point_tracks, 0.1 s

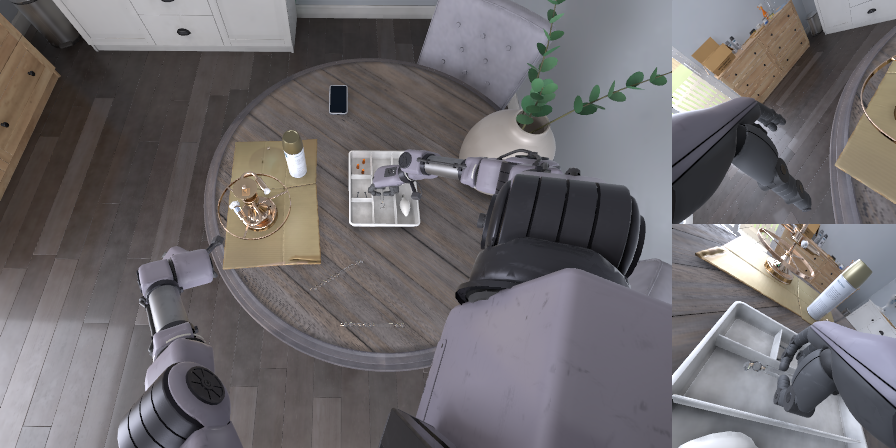R 156 -103 1055, 1 37 93, -98 -19 8, 0, tips 16 35 108, 22 55 109, 5 45 65, -12 42 57, -28 40 53. L -384 113 830, 0 38 93, 91 38 -15, 96, tips 15 12 123, 26 -105 124, 5 -106 125, -16 -106 122, -40 -102 103. Base. Camera 983, 0 -37 -93
0: (385.3, 175.3, 0.943)
1: (383.0, 193.8, 1.054)
2: (377.3, 192.8, 1.055)
3: (0.016, 0.035, 0.108)
4: (0.022, 0.055, 0.109)
5: (0.005, 0.045, 0.065)
6: (-0.012, 0.042, 0.057)
7: (-0.028, 0.040, 0.053)
10: (172.2, 252.0, 0.719)
11: (212.1, 273.2, 0.822)
12: (176.3, 256.3, 0.839)
13: (0.015, 0.012, 0.123)
14: (0.026, -0.105, 0.124)
15: (0.005, -0.106, 0.125)
16: (-0.016, -0.106, 0.122)
17: (-0.040, -0.102, 0.103)
base: (0.000, 0.000, 0.000)

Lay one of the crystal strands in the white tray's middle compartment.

0: (385.0, 180.0, 0.949)
1: (382.8, 197.9, 1.059)
2: (377.1, 196.8, 1.061)
3: (0.016, 0.038, 0.107)
4: (0.022, 0.052, 0.107)
5: (0.005, 0.045, 0.064)
10: (172.2, 251.8, 0.719)
11: (212.2, 273.1, 0.822)
12: (176.3, 256.1, 0.839)
